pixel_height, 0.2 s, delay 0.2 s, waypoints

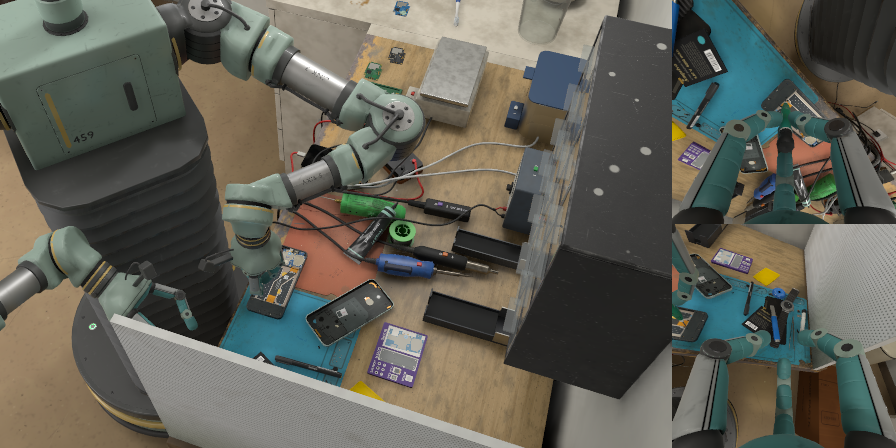R -250 1118 552, 78 50 -38, -51 15 -85, 36, tips 0 -26 146, 23 13 147, -22 12 146. L -126 1161 690, 0 100 0, -84 0 55, 7, tips 0 14 146, 10 -5 147, -8 -3 146. Base. Camera 1259, 1 82 58, 100 -1 0

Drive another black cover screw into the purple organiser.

R180335141500500499501t500501500i499500499m501500500 L258279099500571500511t500470480i477520479m521518482 B499500501
